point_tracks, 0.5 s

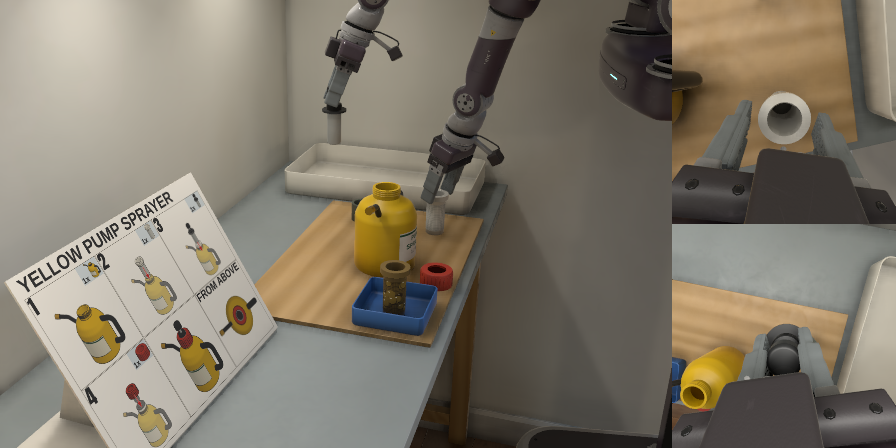R -8 -261 1626, -36 86 35, -5 -39 92, 29. L 216 -69 1668, -23 79 57, 66 -30 69, 63. Camera 694, 0 -92 -39
0: (352.2, 41.3, 1.583)
1: (331.6, 99.4, 1.603)
2: (330.6, 93.5, 1.648)
10: (455.3, 142.3, 1.600)
11: (448.2, 185.2, 1.696)
12: (425.8, 195.8, 1.639)

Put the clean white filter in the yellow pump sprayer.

0: (352.5, 41.1, 1.583)
1: (331.7, 98.4, 1.608)
2: (331.0, 94.0, 1.642)
10: (455.5, 143.0, 1.601)
11: (445.1, 187.3, 1.689)
12: (429.4, 194.7, 1.649)
